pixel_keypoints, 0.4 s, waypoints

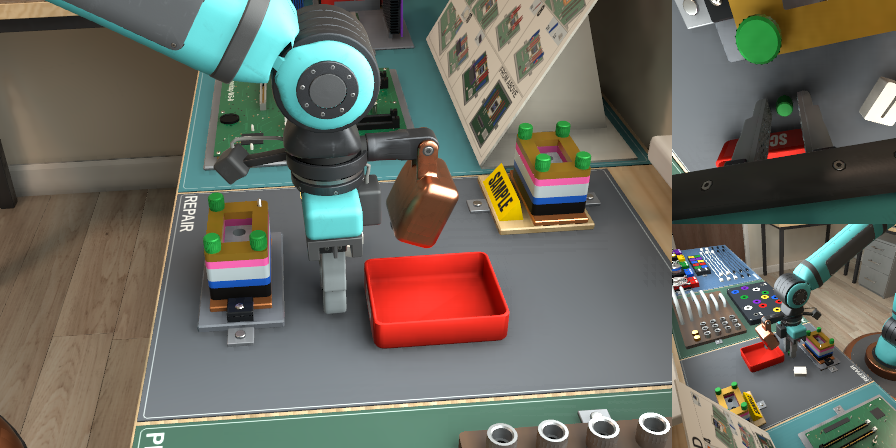R -3 61 805, 3 84 55, -10 -54 83, 27. Camera 506, -3 -84 -55

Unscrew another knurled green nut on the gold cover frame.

R491412490497601490494557491
